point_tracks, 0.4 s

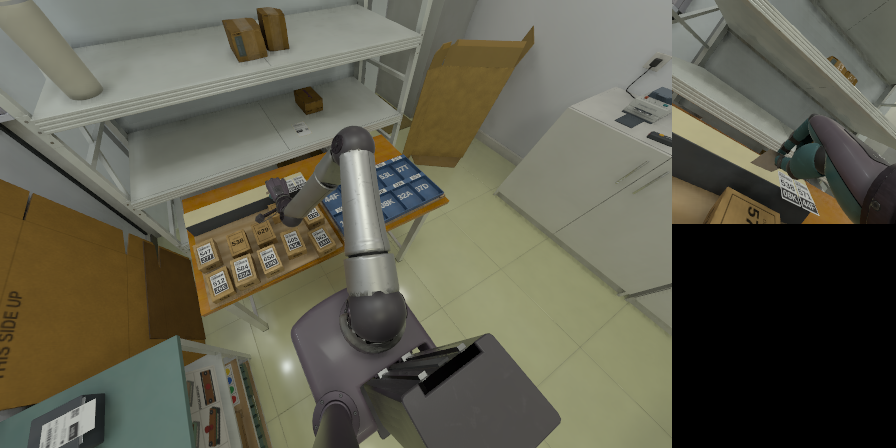R -269 -142 939, -32 -8 94, -33 -93 -19, 0, tips 15 41 124, 16 53 126, 6 44 68, -10 41 61, -21 40 55. Base. Camera 1619, 0 -56 -83
0: (272.5, 187.0, 0.826)
1: (271.7, 191.3, 0.941)
2: (269.9, 186.8, 0.937)
3: (0.015, 0.041, 0.124)
4: (0.016, 0.053, 0.126)
5: (0.006, 0.044, 0.068)
6: (-0.010, 0.041, 0.061)
7: (-0.021, 0.040, 0.055)
base: (0.000, 0.000, 0.000)

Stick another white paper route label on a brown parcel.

0: (256.6, 207.6, 0.773)
1: (259.0, 212.6, 0.889)
2: (257.4, 207.7, 0.887)
3: (0.015, 0.046, 0.123)
4: (0.017, 0.048, 0.124)
5: (0.006, 0.044, 0.069)
7: (-0.021, 0.040, 0.056)
